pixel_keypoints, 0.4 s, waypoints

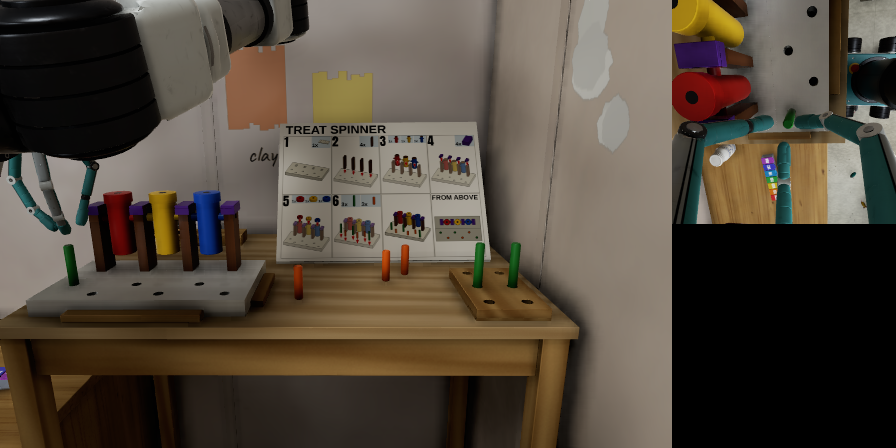R -415 -2 686, 8 93 35, -57 33 -75, 27, tips 0 -20 200, 17 10 199, -17 10 199. Camera 287, -1 -97 -24

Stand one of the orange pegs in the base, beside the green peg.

R246321498281436496251447495t500500500i499500500m500500500
